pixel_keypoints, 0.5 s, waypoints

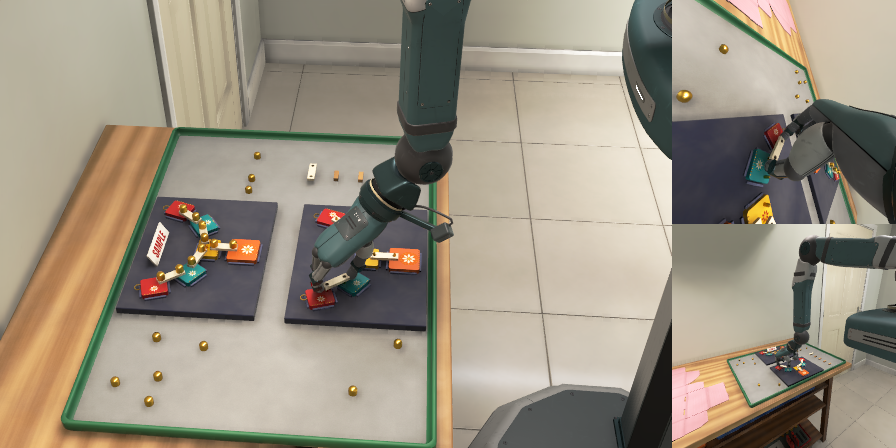R -1 80 1278, -12 58 80, -87 33 -37, 24, tips 15 20 124, 15 73 125, 7 44 66. Base. Camera 945, -1 -75 -66

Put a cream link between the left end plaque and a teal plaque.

R509512502512575502484593501t500497500i500503500m500500500 B500500500
